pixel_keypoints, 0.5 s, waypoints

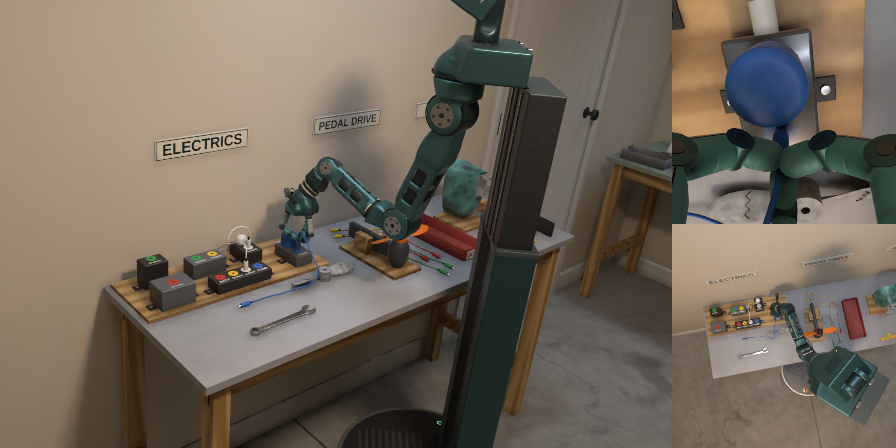R -110 48 2058, -10 91 41, 99 7 9, 2, tips 0 -10 138, 5 3 134, -10 6 138. Base. Camera 1773, 9 -91 -41

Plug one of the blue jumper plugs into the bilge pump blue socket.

R466472501460526502464526501t500512491i490494491m516490486 B500500500
